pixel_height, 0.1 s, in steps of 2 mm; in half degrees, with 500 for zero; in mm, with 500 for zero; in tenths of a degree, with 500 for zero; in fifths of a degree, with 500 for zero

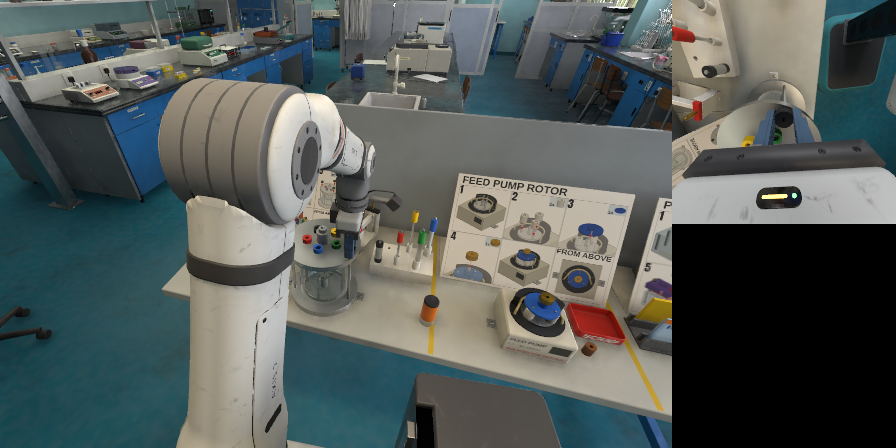R 33 483 544, 0 100 0, -21 0 -98, 24. Base. Head -80 37. Camera 1458, 0 60 80, 100 0 0

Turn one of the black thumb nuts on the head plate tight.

R349247487500555500489 B500500500
